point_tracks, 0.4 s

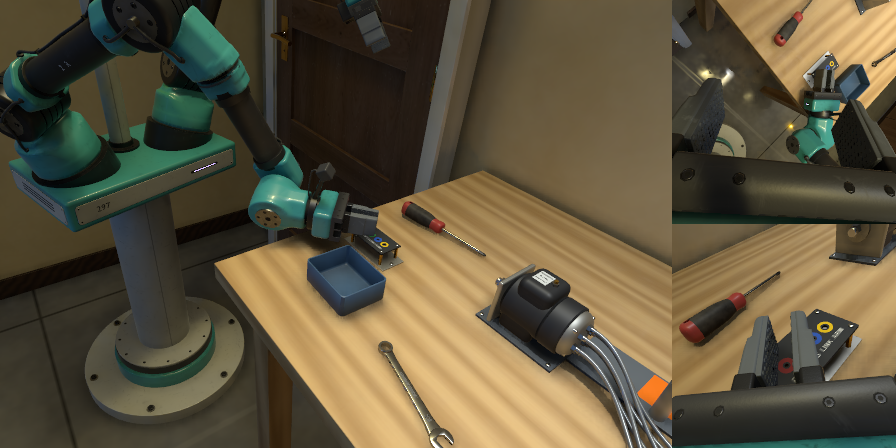R 65 -4 856, 98 19 -7, -16 54 -83, 15. L 82 -368 913, 39 91 14, -21 23 -95, 94. Camera 521, 7 -83 -56
0: (307.5, 209.4, 0.865)
1: (370.5, 216.2, 0.871)
2: (368.7, 226.2, 0.842)
10: (353.3, -19.1, 0.897)
11: (372.4, 34.9, 0.859)
12: (379.2, 43.8, 0.967)

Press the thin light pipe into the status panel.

0: (305.4, 194.6, 0.847)
1: (368.7, 205.8, 0.859)
2: (366.8, 215.7, 0.830)
10: (353.4, -19.1, 0.897)
11: (372.5, 35.0, 0.859)
12: (379.3, 43.9, 0.967)
